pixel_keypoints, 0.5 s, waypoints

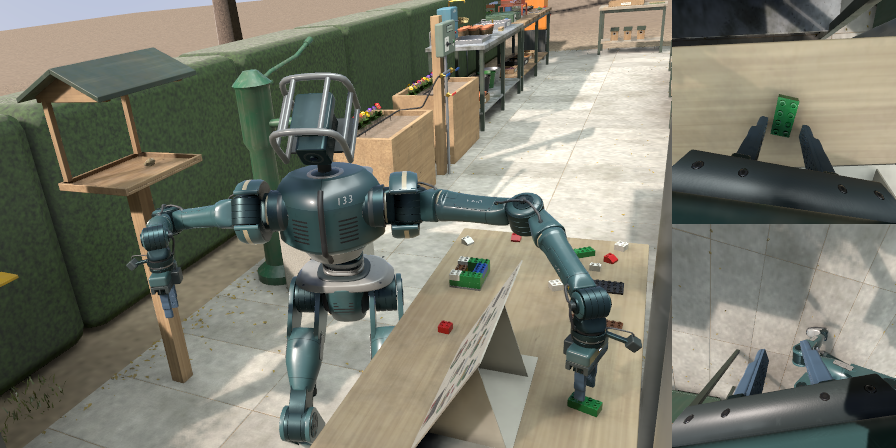R -446 229 1635, 10 92 37, -1 -37 93, 46. L 533 350 1290, 10 92 39, -67 35 -66, 45. Base. Camera 917, -10 -92 -38

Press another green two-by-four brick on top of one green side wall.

R327565500 L749692508744765518749756498 B500500500
